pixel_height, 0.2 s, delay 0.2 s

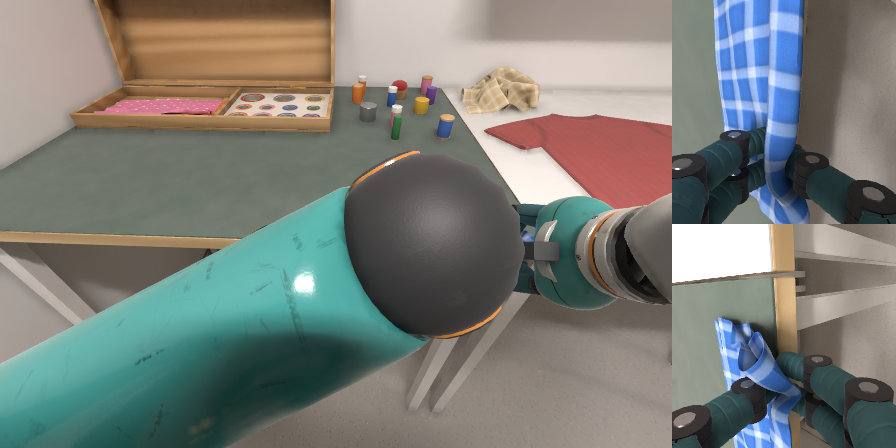R 200 255 238, 4 72 69, -3 69 -72, 0, tips 0 -9 147, 12 3 148, -12 4 148. L 41 257 246, 2 73 69, -4 69 -72, 0, tips 0 5 147, 12 -12 148, -12 -12 148. Base. Head 10 42. Camera 264, 0 67 74, 100 0 0

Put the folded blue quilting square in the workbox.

R508239024498500500500t500513494i500490495m500491495 L369238020498500500500t500487494i500512495m500511496
